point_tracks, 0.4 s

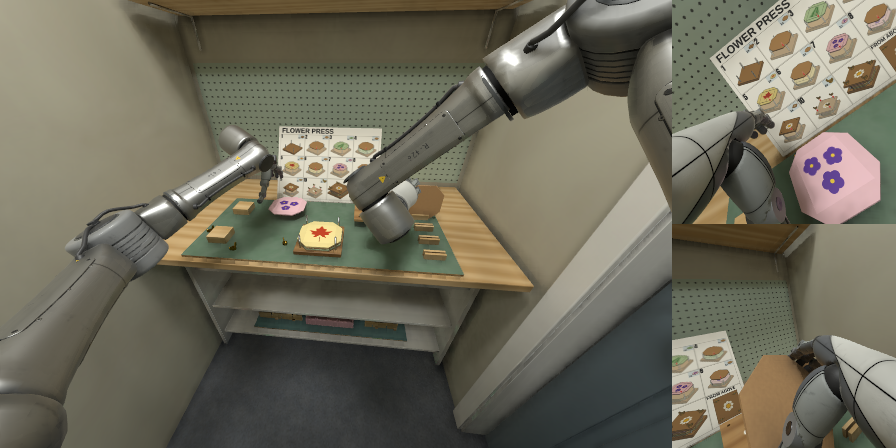R 136 -76 635, -19 3 98, 82 -55 17, 104, tips 7 -24 127, 25 123 128, 7 122 129, -11 122 125. L -226 -118 808, 2 79 62, -10 62 -78, 104, tips 6 39 115, 25 -140 115, 6 -140 115, -11 -140 112. Base. Head 1 34. Camera 454, 0 -83 -56
0: (404.4, 188.1, 0.517)
1: (366.0, 207.6, 0.625)
2: (400.4, 184.4, 0.646)
3: (0.007, -0.024, 0.127)
4: (0.025, 0.123, 0.128)
5: (0.007, 0.122, 0.129)
6: (-0.011, 0.122, 0.125)
10: (264.5, 157.6, 0.734)
11: (265.7, 199.2, 0.760)
12: (276.9, 181.7, 0.856)
13: (0.006, 0.039, 0.115)
14: (0.025, -0.140, 0.115)
15: (0.006, -0.140, 0.115)
16: (-0.011, -0.140, 0.112)
base: (0.000, 0.000, 0.000)
head: (0.013, 0.591)

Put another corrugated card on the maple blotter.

0: (382.5, 181.7, 0.518)
1: (350.5, 215.0, 0.610)
2: (377.8, 186.9, 0.652)
3: (0.005, -0.020, 0.128)
4: (0.024, 0.119, 0.130)
5: (0.006, 0.121, 0.130)
6: (-0.011, 0.121, 0.126)
10: (263.8, 157.5, 0.739)
11: (265.1, 198.9, 0.767)
12: (276.1, 181.1, 0.862)
14: (0.024, -0.139, 0.116)
15: (0.006, -0.139, 0.116)
16: (-0.011, -0.141, 0.111)
